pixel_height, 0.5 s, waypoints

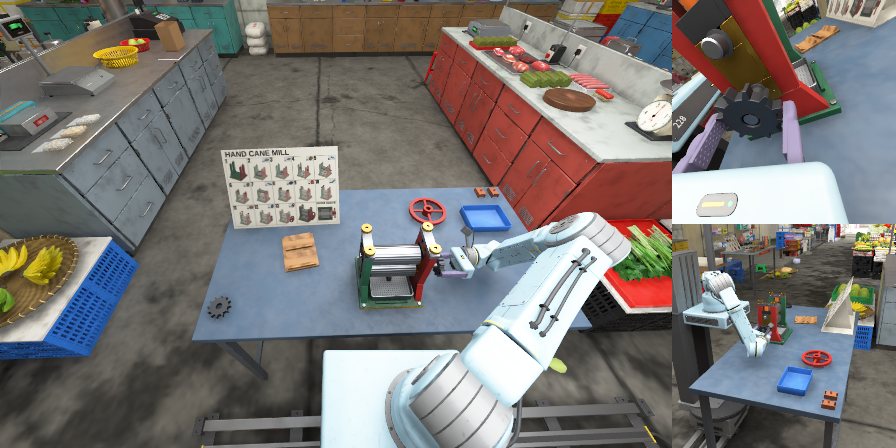R 323 691 451, -100 0 -3, -3 26 96, 69. Base. Head 0 49. Camera 780, 0 76 65, 100 0 0

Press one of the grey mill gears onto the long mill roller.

R427257088500500500490 B500500500 E497500
